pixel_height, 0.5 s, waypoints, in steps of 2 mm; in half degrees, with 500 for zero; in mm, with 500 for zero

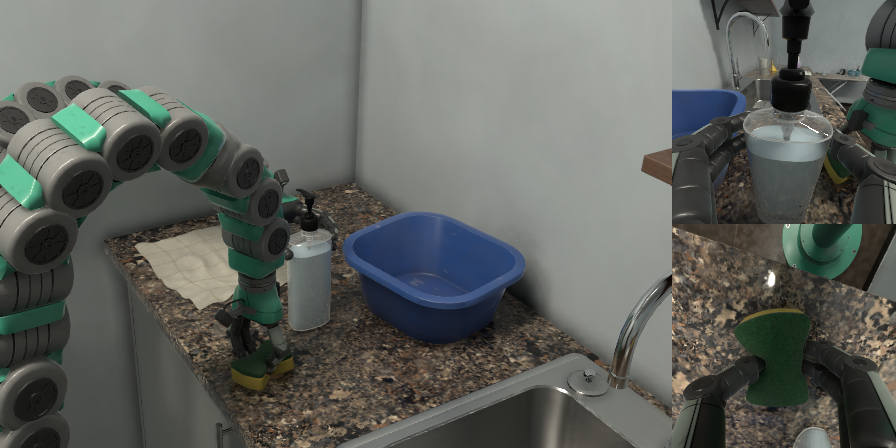R -105 884 1180, 0 100 -1, -77 1 64, 25, tips 0 -24 145, 12 19 146, -12 19 146. L -25 747 1331, 56 18 -81, -83 1 -56, 74, tips 0 49 146, 12 -42 146, -12 -42 146. Camera 1817, 1 47 88, 100 -3 0

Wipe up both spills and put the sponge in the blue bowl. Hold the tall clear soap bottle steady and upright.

R265357467500500500485t500511496i500492497m500492497 L309244535500500500485t500487499i500512499m500512499
